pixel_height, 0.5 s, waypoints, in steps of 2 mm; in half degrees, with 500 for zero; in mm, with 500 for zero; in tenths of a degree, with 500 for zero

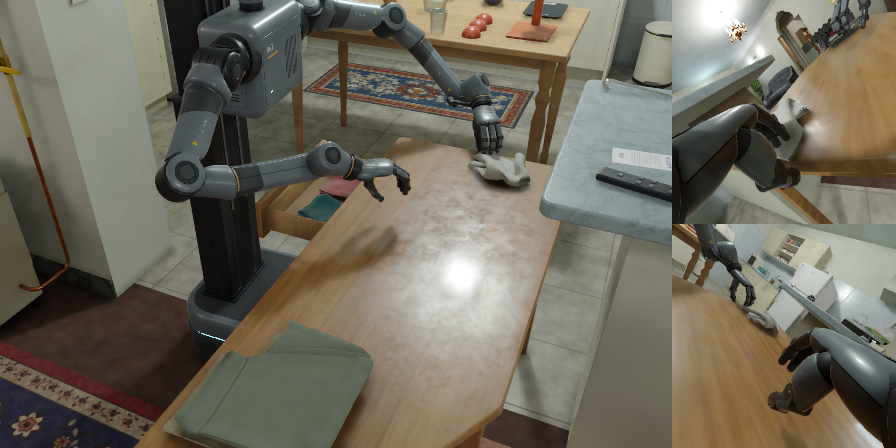R 129 866 1402, 40 91 12, 87 -42 25, 44, tips 17 17 124, 26 77 124, 6 77 125, -15 77 121. L 442 924 1734, 5 91 -41, -12 42 90, 44, tips 17 -16 124, 26 -77 125, 6 -77 124, -15 -77 121. Base. Camera 1657, -1 57 82, 100 1 0

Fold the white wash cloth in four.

R389190396500500500501t500500500i500500500m500500500r500500500 L483148367500500500501t500499500i500500500m500500500r500500500 B500500500
